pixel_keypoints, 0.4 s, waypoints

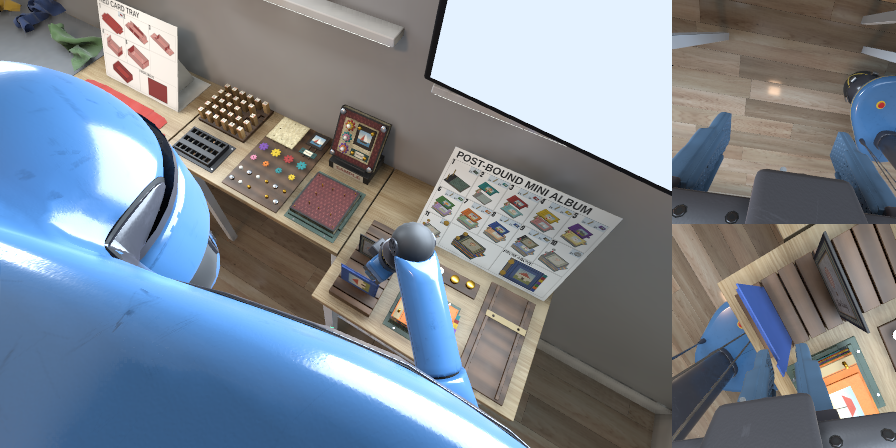R 95 109 775, -17 34 93, 76 -56 34, 23. L -467 -93 887, 0 47 88, 84 47 -25, 94. Base. Camera 938, 0 -47 -88

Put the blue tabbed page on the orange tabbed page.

R545548513523577508532556511 L306405500 B500500500
